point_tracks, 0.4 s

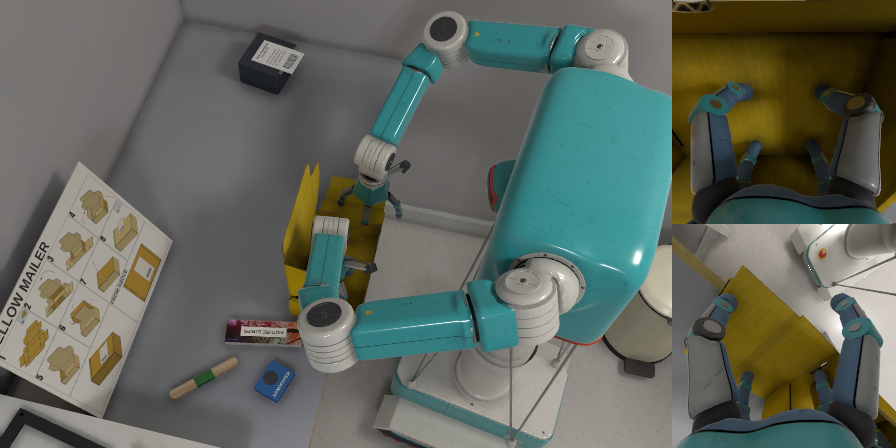R 78 -37 1729, -1 50 87, -23 84 -48, 121, tips 0 -68 123, 68 0 123, 0 67 124, -67 0 123. L -15 128 1636, -2 51 86, 53 74 -43, 87, tips 0 50 123, 50 0 123, 0 -50 123, -50 0 123. Base. Camera 2283, 2 -51 -86
0: (371.6, 178.8, 1.624)
1: (375.1, 182.2, 1.763)
2: (362.3, 232.9, 1.695)
3: (0.000, -0.068, 0.123)
4: (0.068, 0.000, 0.123)
5: (0.000, 0.067, 0.124)
6: (-0.067, 0.000, 0.123)
10: (328.8, 255.6, 1.532)
11: (340.9, 300.5, 1.613)
12: (315.6, 263.0, 1.658)
13: (0.000, 0.050, 0.123)
14: (0.050, 0.000, 0.123)
15: (0.000, -0.050, 0.123)
16: (-0.050, 0.000, 0.123)
base: (0.000, 0.000, 0.000)

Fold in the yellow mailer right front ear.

0: (366.7, 192.4, 1.609)
1: (366.0, 195.1, 1.749)
2: (361.5, 248.4, 1.675)
5: (0.000, 0.069, 0.123)
10: (328.8, 258.3, 1.541)
11: (341.2, 303.1, 1.621)
12: (315.8, 265.8, 1.667)
14: (0.056, 0.000, 0.125)
16: (-0.052, 0.000, 0.124)
